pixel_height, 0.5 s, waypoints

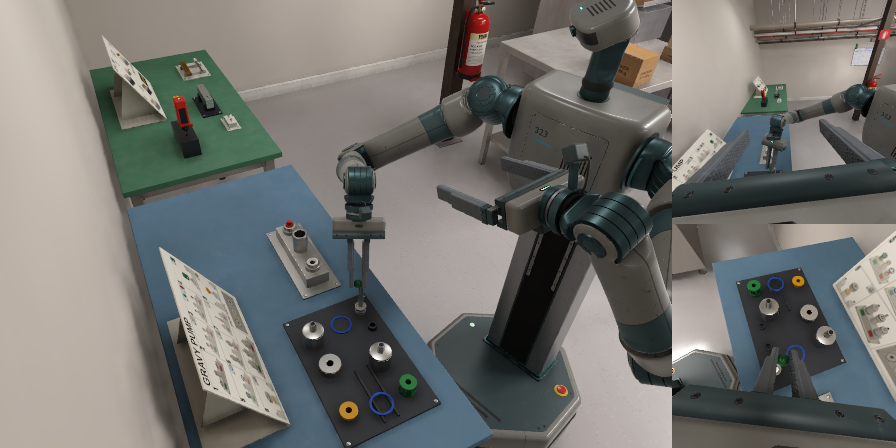R 49 936 859, -1 88 -48, -100 0 1, 20. L 238 499 697, -43 31 85, 88 -9 47, 128. Base. Camera 1076, 0 65 76, 100 1 0

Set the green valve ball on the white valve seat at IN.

R324257130500542499480 L476177577 B500500500
